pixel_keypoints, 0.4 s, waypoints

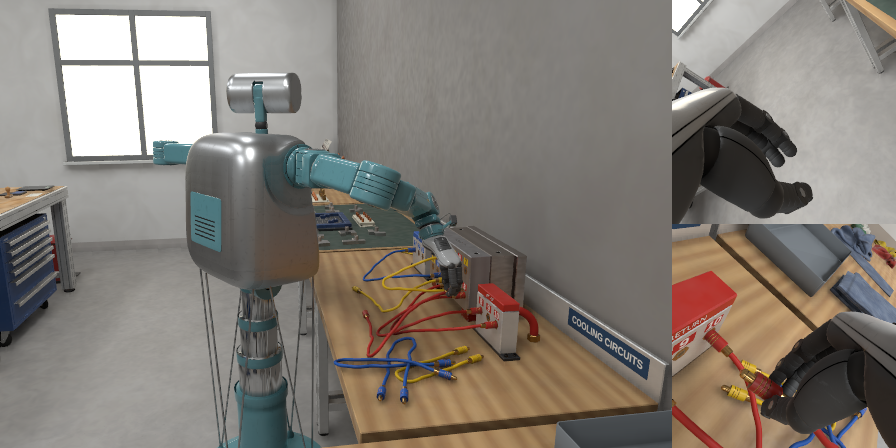R 291 166 1326, 11 95 29, 26 25 -93, 10, tips 14 34 124, 21 60 125, 5 58 125. L -375 -100 2129, 1 97 23, 36 21 -91, 28, tips 15 -25 124, 21 -68 125, 4 -69 125. Base. Camera 622, -1 -97 -23

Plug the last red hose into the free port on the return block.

R615564509616627505619631511t506539479i499474487m500487493 L407418500t500502500i500500500m500499500 B500500500
